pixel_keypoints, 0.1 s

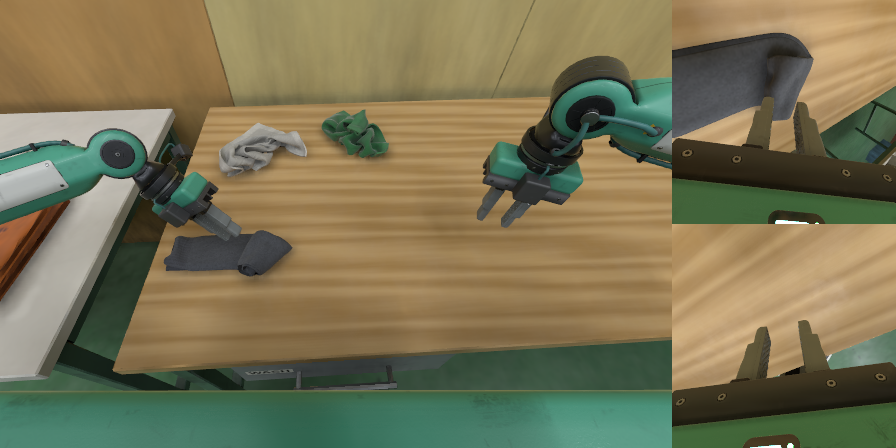R 268 -14 498, -8 61 79, 95 30 -13, 30. L -204 14 562, 59 58 56, 78 -26 -56, 22. Base. Head 0 52. Camera 1335, 0 -61 -79

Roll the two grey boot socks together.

R701403500 L342438463400502489386507483 B500500500 E500500
